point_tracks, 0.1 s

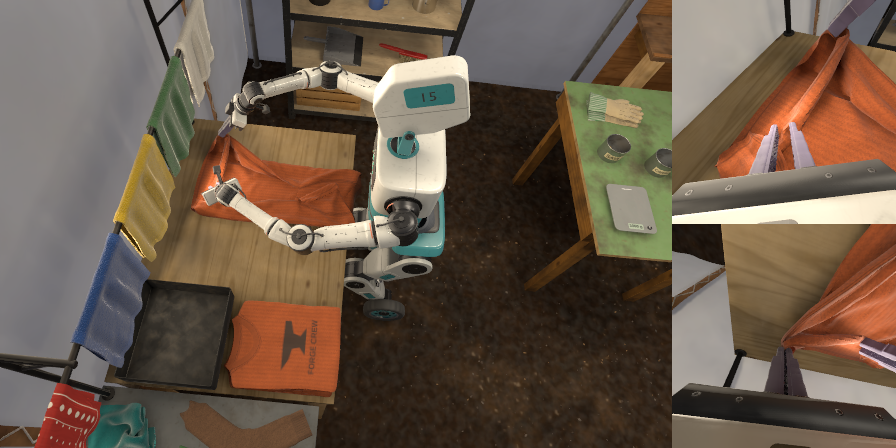R -440 -354 1736, -60 39 70, 5 89 -45, 2. L -461 -139 1709, -41 -17 90, 84 -46 29, 21. Base. Camera 2304, 6 -45 -89
0: (235.3, 114.2, 1.652)
1: (221.6, 129.2, 1.740)
2: (221.3, 133.8, 1.731)
10: (219.8, 189.9, 1.602)
11: (219.1, 184.1, 1.715)
12: (209.3, 188.8, 1.704)
base: (0.000, 0.000, 0.000)

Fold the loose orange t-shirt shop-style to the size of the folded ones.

0: (235.1, 114.3, 1.652)
1: (221.5, 129.5, 1.740)
2: (221.2, 133.6, 1.731)
10: (220.4, 189.5, 1.604)
11: (218.8, 184.3, 1.716)
12: (210.6, 188.2, 1.706)
